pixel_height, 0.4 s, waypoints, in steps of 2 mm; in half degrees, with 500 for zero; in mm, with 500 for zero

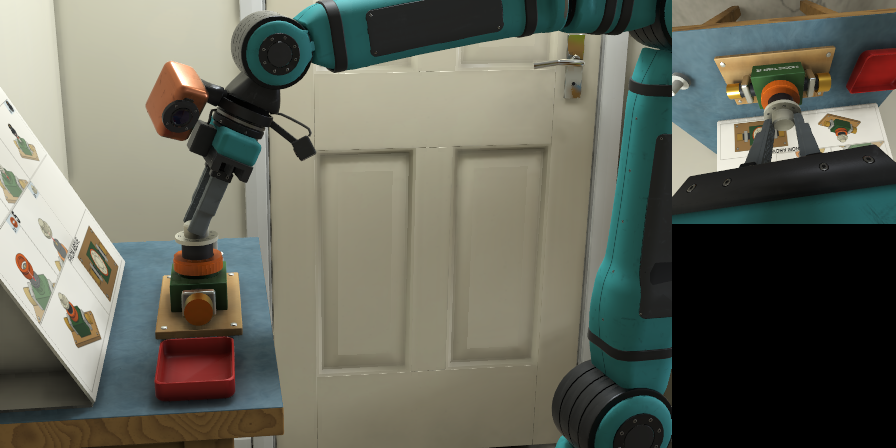R -169 351 1147, -42 90 -12, 27 0 -96, 28. Camera 1344, 0 30 95, 100 0 0

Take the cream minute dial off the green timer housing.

R188197506500505500472
